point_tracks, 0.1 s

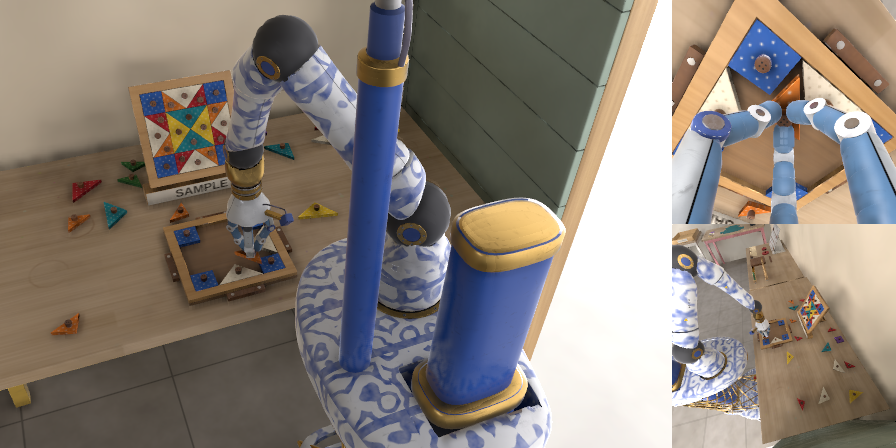R -176 49 1506, -2 75 66, -85 33 -40, 8, tips 0 -11 146, 10 5 146, -12 7 146. Base. Camera 1107, 4 -74 -67
0: (246.9, 202.1, 1.427)
1: (256.5, 244.2, 1.512)
2: (244.5, 248.9, 1.501)
3: (0.000, -0.011, 0.146)
4: (0.010, 0.005, 0.146)
5: (-0.012, 0.007, 0.146)
base: (0.000, 0.000, 0.000)

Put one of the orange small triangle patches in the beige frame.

0: (245.4, 203.9, 1.428)
1: (253.1, 246.6, 1.511)
2: (244.5, 250.0, 1.502)
3: (0.000, -0.001, 0.141)
4: (-0.004, -0.002, 0.138)
5: (0.001, -0.001, 0.138)
